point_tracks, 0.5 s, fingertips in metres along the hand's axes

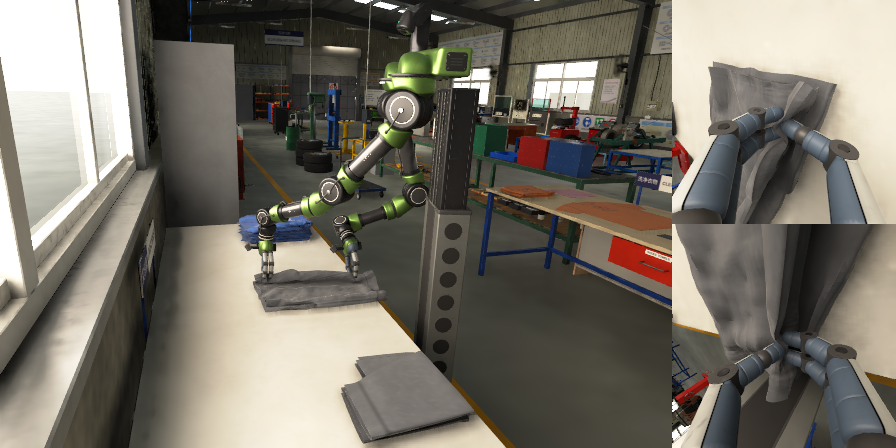R 76 205 1800, 14 96 -25, -25 28 93, 0, tips 0 -6 142, 12 6 144, -12 6 144. L -273 204 1759, 8 95 -31, -36 32 88, 0, tips 0 4 141, 12 -9 145, -12 -8 144. Base. Camera 746, 3 -96 -28
0: (349.4, 245.0, 1.830)
1: (354.6, 273.4, 1.791)
2: (353.1, 274.3, 1.809)
3 thumb: (0.000, -0.006, 0.142)
4 index: (0.012, 0.006, 0.144)
5 middle: (-0.012, 0.006, 0.144)
10: (264.7, 245.4, 1.796)
11: (265.2, 275.4, 1.768)
12: (266.3, 274.3, 1.750)
13 thumb: (0.000, 0.004, 0.141)
14 index: (0.012, -0.009, 0.145)
15 middle: (-0.012, -0.008, 0.144)
base: (0.000, 0.000, 0.000)

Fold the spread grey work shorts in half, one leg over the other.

0: (348.9, 246.5, 1.838)
1: (354.3, 274.6, 1.796)
2: (352.9, 275.6, 1.814)
3 thumb: (0.000, 0.016, 0.128)
4 index: (0.012, -0.012, 0.135)
5 middle: (-0.012, -0.012, 0.134)
10: (264.2, 247.7, 1.806)
11: (264.9, 277.4, 1.775)
12: (266.0, 276.2, 1.758)
13 thumb: (0.000, -0.015, 0.129)
14 index: (0.012, 0.010, 0.135)
15 middle: (-0.012, 0.011, 0.134)
